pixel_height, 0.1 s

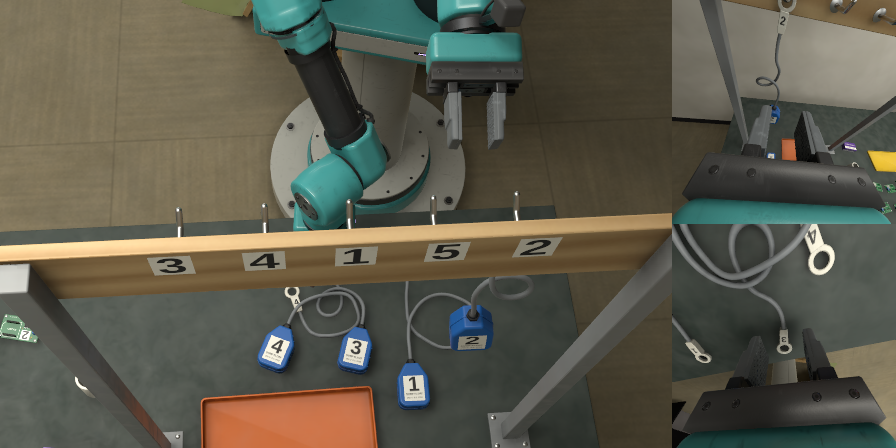R 7 1328 582, 0 100 0, -100 0 3, 45. L 162 786 470, 0 25 -97, -100 2 0, 31. Camera 1379, 2 91 42, 100 -2 0

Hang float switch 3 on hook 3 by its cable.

R323242051500500500500 L474133593500500500500
